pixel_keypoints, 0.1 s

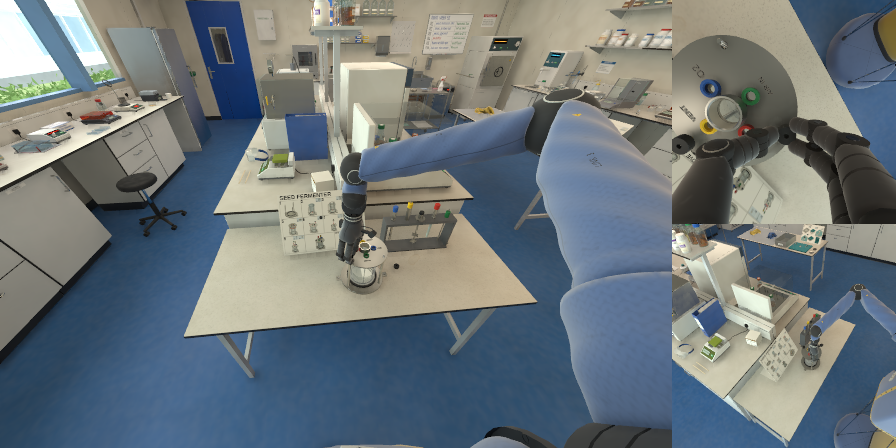R 55 118 855, 0 76 65, -53 55 -65, 11, tips 0 -18 176, 15 16 177, -15 16 177. Base. Camera 1646, 0 -76 -65

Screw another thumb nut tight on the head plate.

R515510500515544492511546506t500515494i500491497m500490496 B500500500
